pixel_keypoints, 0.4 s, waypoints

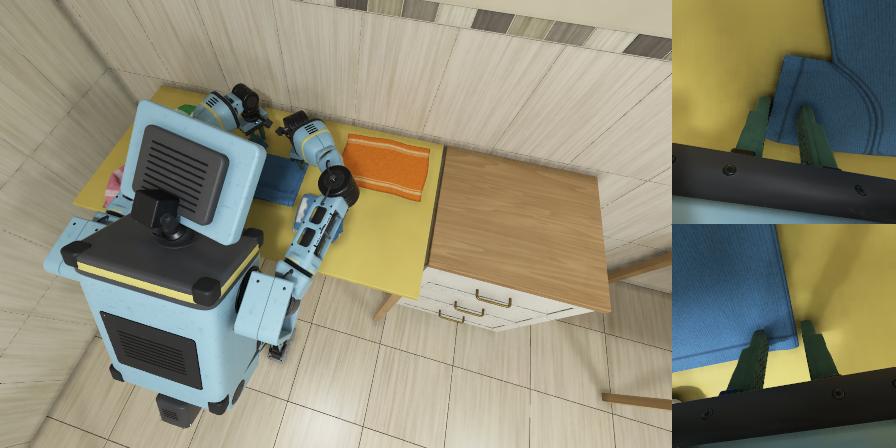R -125 -239 1168, 1 43 90, 27 -87 41, 33. L -314 -348 1222, 0 44 90, -73 61 -30, 27. Base. Camera 1787, -1 -43 -90

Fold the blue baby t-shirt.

R464378502466415504469403500 L415341503419376504426370501 B500500500
